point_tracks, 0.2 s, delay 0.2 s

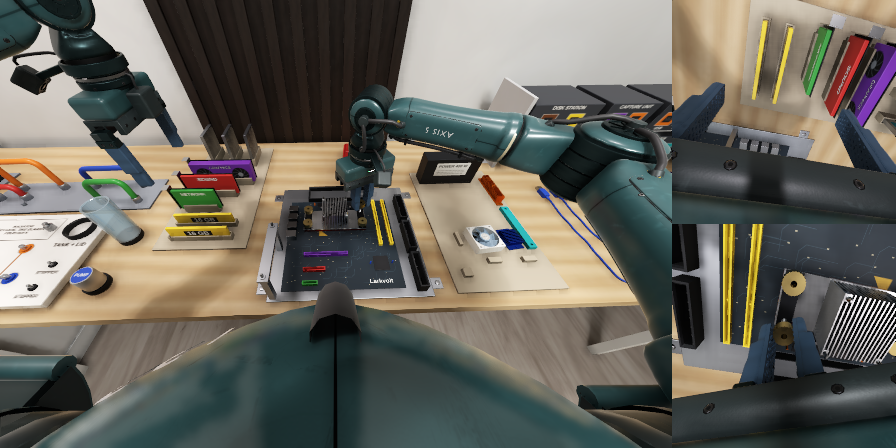R 58 -50 523, 0 64 77, -89 35 -28, 18. L -318 -120 407, 0 64 76, -3 -76 64, 110. Base. Head 0 50. Camera 426, 0 -64 -77
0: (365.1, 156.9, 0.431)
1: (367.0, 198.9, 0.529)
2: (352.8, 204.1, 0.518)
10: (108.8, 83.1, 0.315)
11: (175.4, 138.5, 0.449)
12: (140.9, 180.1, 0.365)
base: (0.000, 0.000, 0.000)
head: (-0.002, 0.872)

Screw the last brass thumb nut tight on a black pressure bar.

0: (365.1, 160.0, 0.435)
1: (365.9, 201.4, 0.532)
2: (354.0, 205.9, 0.523)
10: (108.9, 83.3, 0.315)
11: (175.5, 138.6, 0.449)
12: (141.1, 180.2, 0.365)
